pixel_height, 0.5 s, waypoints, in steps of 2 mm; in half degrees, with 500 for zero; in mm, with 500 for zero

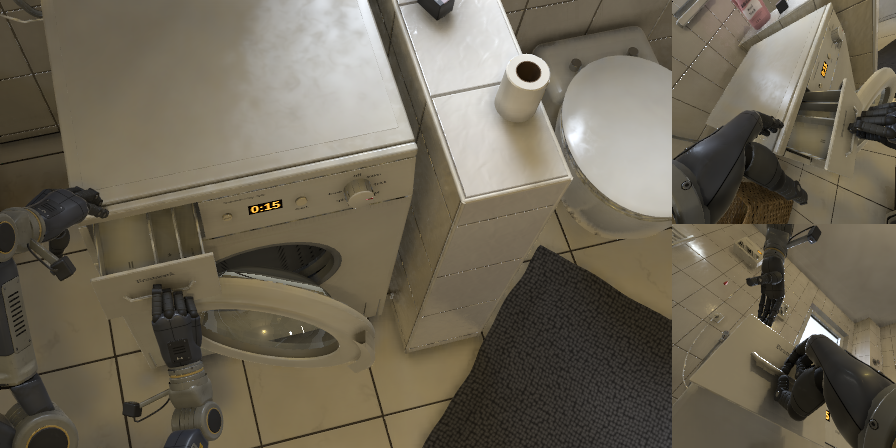R -246 1472 544, -25 20 95, -5 -98 19, 0, tips 18 37 105, 19 53 108, 7 44 63, -10 43 56, -22 42 51. L -358 1336 575, 0 100 0, -51 0 -86, 96, tips 15 12 123, 21 -106 124, 4 -106 125, -13 -107 122, -28 -104 102. Camera 2242, 3 91 41, 100 -4 0

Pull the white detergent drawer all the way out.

R166327385500500500501t502519488i505481485m500500500r500500500l500500500 L077238453500500500500
